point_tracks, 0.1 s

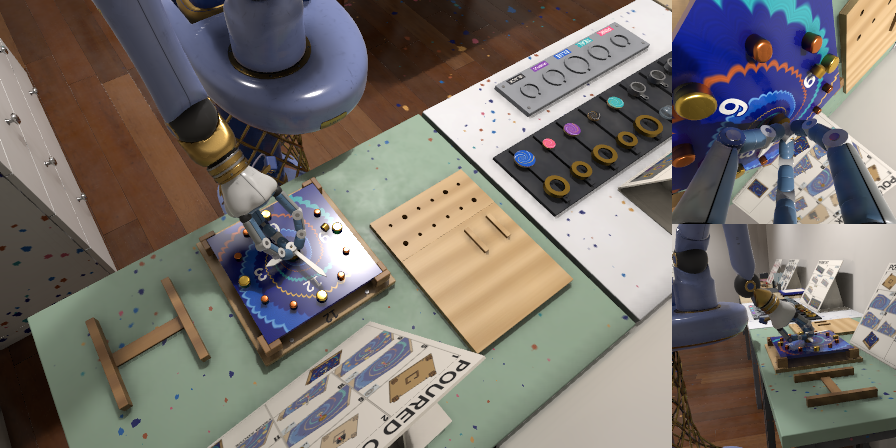R -81 36 729, 52 77 38, 54 5 -84, 10, tips 0 -8 143, 12 10 148, -12 10 147. Base. Camera 715, 1 -50 -86
0: (244.0, 187.7, 0.684)
1: (282.9, 243.9, 0.742)
2: (290.9, 245.6, 0.717)
3: (0.000, -0.008, 0.143)
4: (0.012, 0.010, 0.148)
5: (-0.012, 0.010, 0.147)
base: (0.000, 0.000, 0.000)

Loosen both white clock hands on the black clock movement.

0: (243.2, 188.9, 0.689)
1: (281.2, 244.9, 0.751)
2: (293.7, 246.7, 0.708)
3: (0.000, 0.006, 0.137)
4: (-0.030, -0.012, 0.105)
5: (0.029, -0.012, 0.104)
